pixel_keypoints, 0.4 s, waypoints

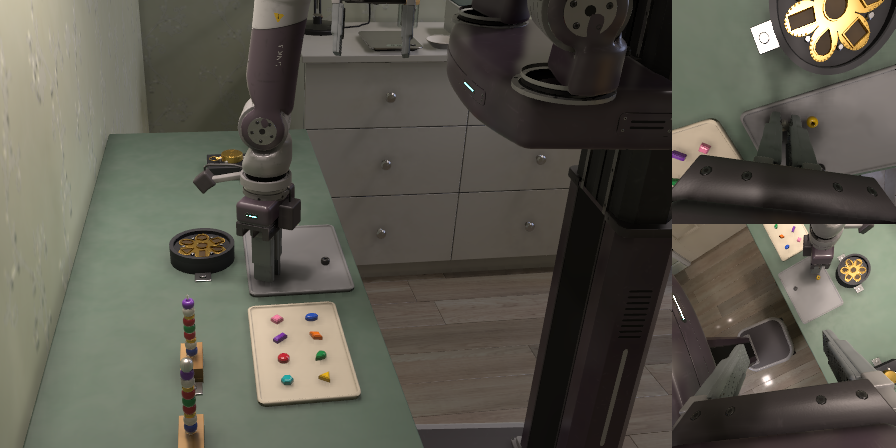R 54 -270 1166, -6 100 3, -99 -6 13, 94. L -99 65 1101, -3 89 46, 33 -42 84, 12. Base. Camera 582, 3 -89 -46

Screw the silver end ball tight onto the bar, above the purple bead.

R539129500571238500498234500 L423413458426528456421537464 B500500500
